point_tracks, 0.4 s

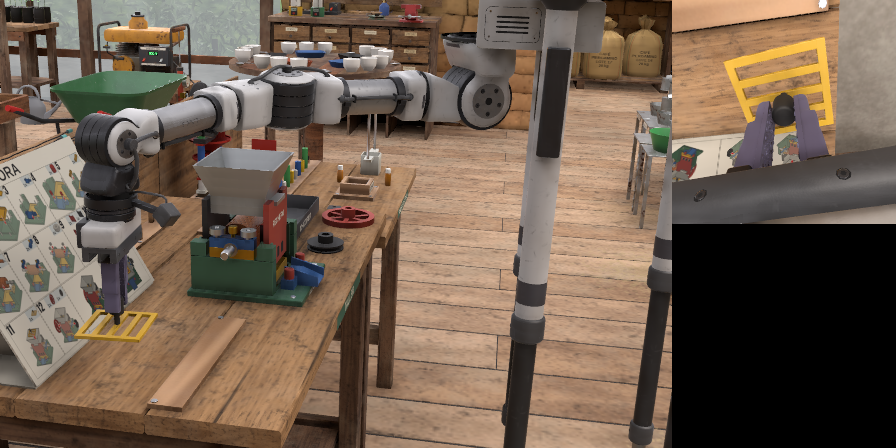R -303 104 1214, -3 95 30, -9 29 -95, 19. Base. Camera 1399, 2 -95 -30
0: (110.8, 215.3, 1.178)
1: (119.6, 293.4, 1.232)
2: (110.5, 304.0, 1.195)
base: (0.000, 0.000, 0.000)

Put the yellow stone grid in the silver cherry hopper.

0: (121.0, 127.2, 1.175)
1: (127.4, 211.2, 1.220)
2: (122.8, 215.3, 1.201)
